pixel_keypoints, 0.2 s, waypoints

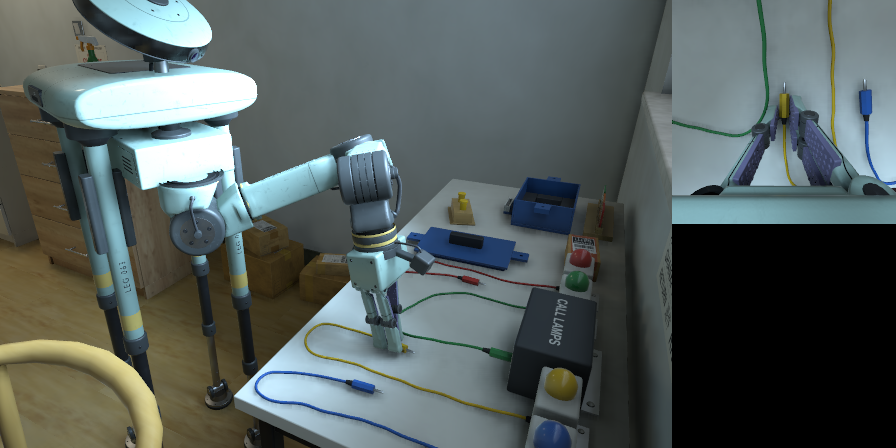R 84 168 716, 18 94 28, -59 33 -74, 14. Base. Camera 466, -1 -91 -40

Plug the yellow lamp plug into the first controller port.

R542556500557658493551668508 B500500500
